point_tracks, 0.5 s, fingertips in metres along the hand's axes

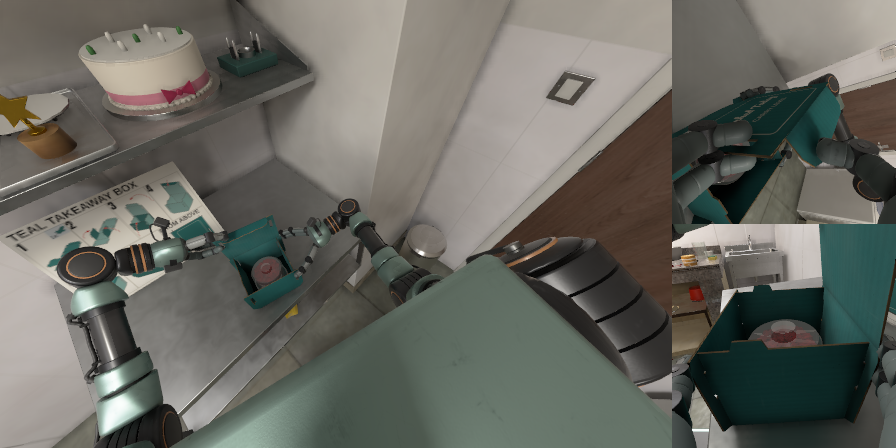R -149 93 697, -83 55 -8, -51 -70 51, 126, tips 0 -77 144, 12 76 145, -12 76 145. L -280 42 568, 71 -17 68, 61 -33 -72, 44, tips 0 32 129, 12 -30 130, -12 -28 130. Base. Camera 725, 0 -59 -81
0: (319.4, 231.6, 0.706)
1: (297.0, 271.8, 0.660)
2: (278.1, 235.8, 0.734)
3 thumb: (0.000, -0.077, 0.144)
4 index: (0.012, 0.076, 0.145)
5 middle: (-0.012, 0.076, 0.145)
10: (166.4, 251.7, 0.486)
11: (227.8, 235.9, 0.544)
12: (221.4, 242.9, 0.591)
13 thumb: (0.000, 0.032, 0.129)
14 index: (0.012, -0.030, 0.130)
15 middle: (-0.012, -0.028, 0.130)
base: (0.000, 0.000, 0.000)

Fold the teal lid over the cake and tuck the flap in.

0: (319.3, 231.5, 0.707)
1: (296.9, 271.1, 0.662)
2: (278.4, 236.6, 0.732)
3 thumb: (0.000, -0.058, 0.150)
4 index: (0.012, 0.059, 0.151)
5 middle: (-0.012, 0.059, 0.151)
10: (174.7, 259.9, 0.485)
11: (236.3, 251.1, 0.555)
12: (224.7, 251.4, 0.597)
13 thumb: (0.000, 0.031, 0.130)
14 index: (0.012, -0.031, 0.130)
15 middle: (-0.012, -0.033, 0.131)
